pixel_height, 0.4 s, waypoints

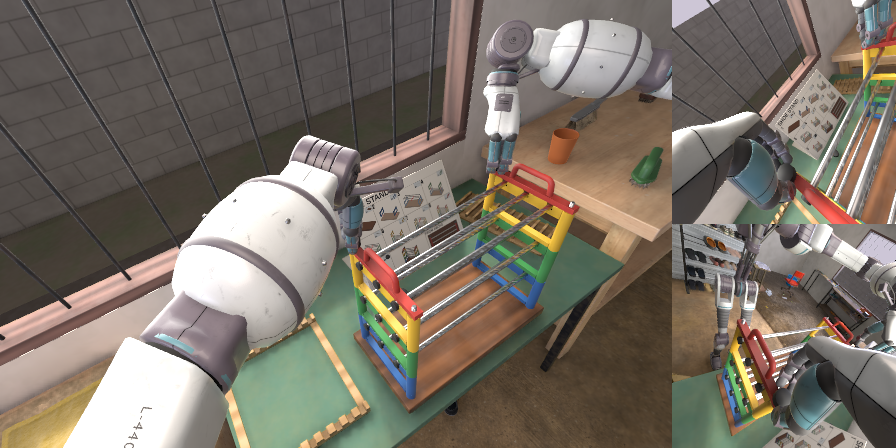R 327 504 722, 3 100 8, -37 8 -93, 28, tips 22 31 153, 34 81 155, 9 77 155. L -33 500 505, 0 100 -8, 3 -8 -100, 26, tips 21 -33 153, 34 -80 155, 9 -78 155. Base. Camera 918, -9 67 74, 99 13 0

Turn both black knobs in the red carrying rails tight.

R496160414500558500481t501513498i499494499m500496498 L351237416500557500483t501488497i499506498m500503498 B500500500
